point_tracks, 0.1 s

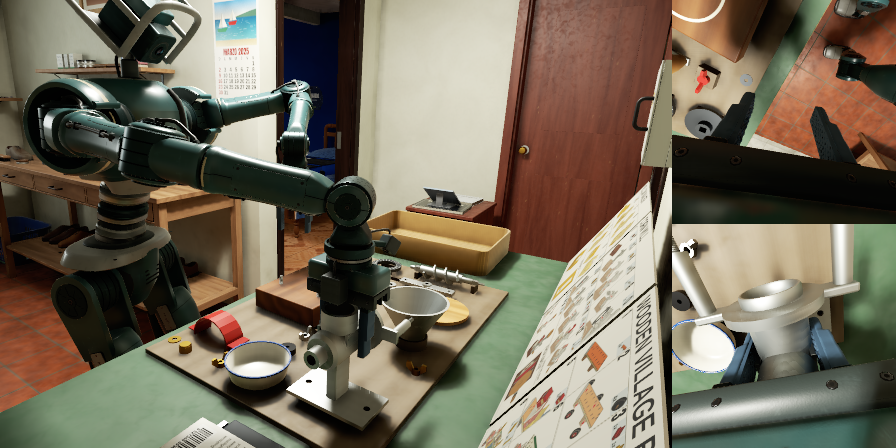R 14 170 653, -3 96 27, 82 18 -54, 52. L -107 6 1146, -3 96 27, -95 -11 28, 62. Base. Camera 450, 3 -96 -27
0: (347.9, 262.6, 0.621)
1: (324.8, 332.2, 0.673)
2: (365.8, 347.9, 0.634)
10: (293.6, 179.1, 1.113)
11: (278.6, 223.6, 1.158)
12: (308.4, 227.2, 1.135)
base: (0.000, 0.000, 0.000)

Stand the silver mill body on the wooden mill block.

0: (348.0, 252.2, 0.619)
1: (327.8, 324.0, 0.667)
2: (363.3, 337.0, 0.634)
10: (293.1, 178.9, 1.115)
11: (278.1, 223.5, 1.159)
12: (308.2, 227.0, 1.135)
